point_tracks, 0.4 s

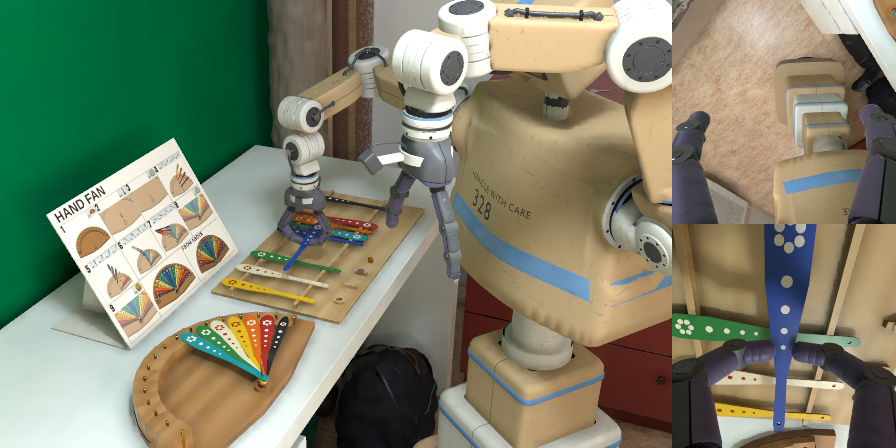R -67 47 1857, 0 89 46, 94 15 -30, 12, tips 0 -15 130, 0 14 130. L 109 23 1068, 0 89 46, -44 -41 80, 126, tips 0 75 146, 0 -74 147. Base. Camera 1678, 0 -89 -46
0: (303.9, 195.5, 1.801)
1: (298.3, 243.0, 1.861)
2: (311.7, 245.3, 1.852)
3: (0.000, -0.015, 0.130)
4: (0.000, 0.014, 0.130)
10: (424.4, 153.9, 1.013)
11: (391.8, 217.7, 1.126)
12: (452.0, 266.4, 1.010)
13: (0.000, 0.075, 0.146)
14: (0.000, -0.074, 0.147)
base: (0.000, 0.000, 0.000)

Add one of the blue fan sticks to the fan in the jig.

0: (279.9, 216.9, 1.695)
1: (277.4, 268.6, 1.748)
2: (286.8, 267.4, 1.752)
3: (0.000, -0.012, 0.128)
4: (0.000, 0.009, 0.128)
10: (424.6, 154.0, 1.013)
11: (391.8, 217.8, 1.126)
12: (452.0, 266.6, 1.009)
